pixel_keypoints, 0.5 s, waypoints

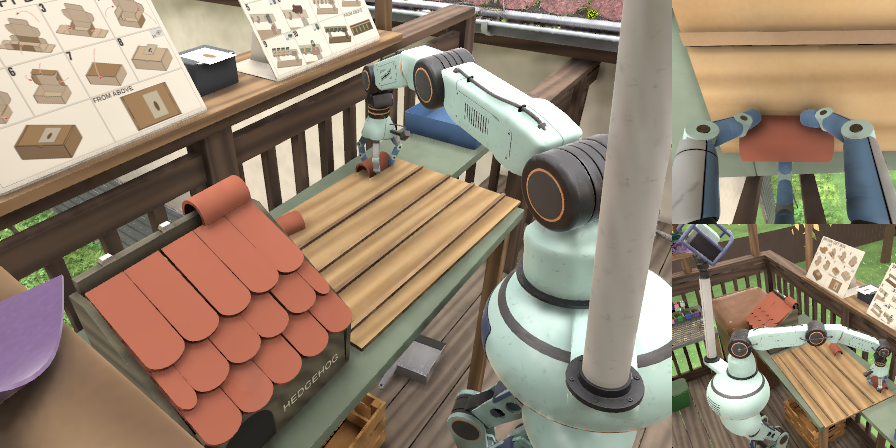R 121 -173 1471, 4 82 57, -95 20 -23, 60, tips 0 -38 146, 29 13 145, -38 24 147. Base. Camera 728, -4 -82 -57

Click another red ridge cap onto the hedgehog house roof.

R539326467549384467529391470t500516495i484495494m525484492
